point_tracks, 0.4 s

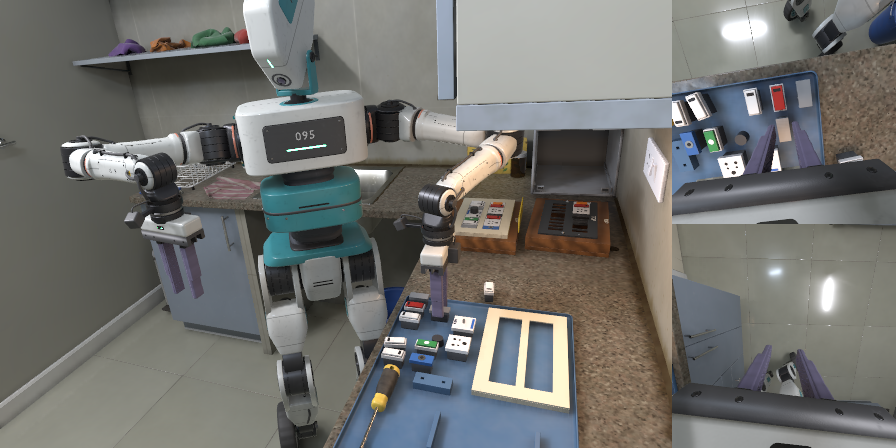R -313 136 1015, 11 91 40, -87 -11 49, 46. L 235 187 1091, 11 91 39, 39 -40 83, 31. Base. Camera 666, -11 -91 -39
0: (172.8, 236.3, 0.968)
1: (197.9, 290.4, 0.999)
2: (175.6, 285.0, 1.031)
10: (437.5, 258.6, 1.044)
11: (441.1, 299.5, 1.112)
12: (436.4, 311.7, 1.070)
base: (0.000, 0.000, 0.000)

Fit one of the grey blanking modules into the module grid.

0: (172.8, 236.4, 0.968)
1: (197.9, 290.4, 0.999)
2: (175.6, 285.0, 1.031)
10: (437.5, 259.0, 1.045)
11: (439.7, 303.5, 1.100)
12: (437.8, 308.3, 1.084)
